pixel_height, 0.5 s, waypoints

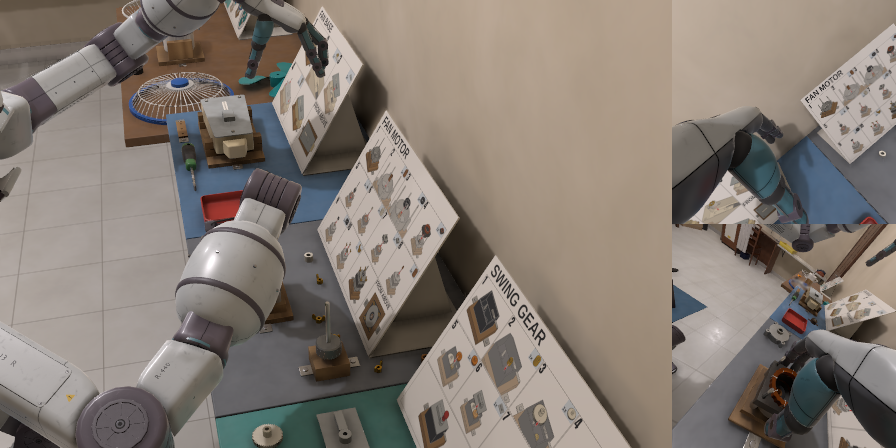R -167 927 1291, 0 100 0, -23 0 97, 89, tips 21 3 153, 34 113 155, 9 113 155. L -118 684 1669, 0 100 0, -100 0 -5, 119, tips 22 14 152, 30 -130 154, 6 -130 154. Camera 1004, -1 54 84, 100 2 0

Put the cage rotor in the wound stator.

R252243142500500500499t500501500i500500500m500500500 L285068321
